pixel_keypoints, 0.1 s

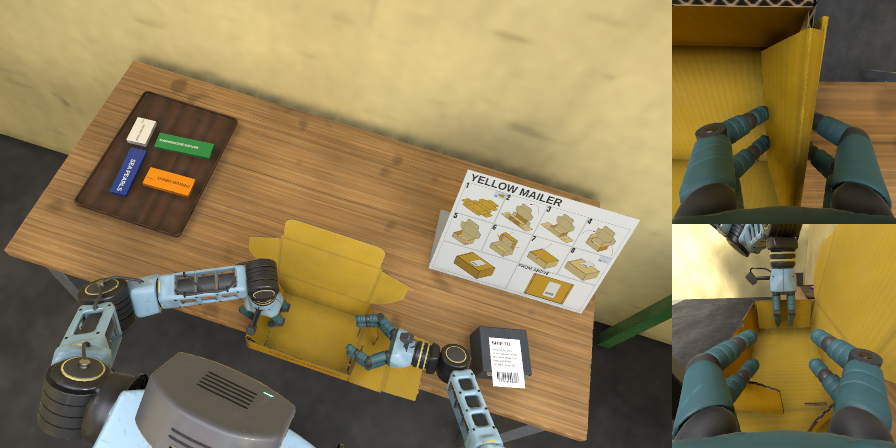R 48 257 1217, -95 -23 21, 31 -82 49, 55, tips 19 -35 131, 19 36 132, -19 37 131, -19 -37 131. L -173 218 1291, -10 47 88, -95 -30 6, 25, tips 18 19 128, 19 -22 129, -19 -22 129, -19 19 129. Base. Camera 2085, 10 -47 -88

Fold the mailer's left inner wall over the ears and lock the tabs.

R571689501514692500525643502t500499500i500500500m500499500r500498500 L426605501422628500433633501t500480490i500533483m500533482r500466480 B500500500
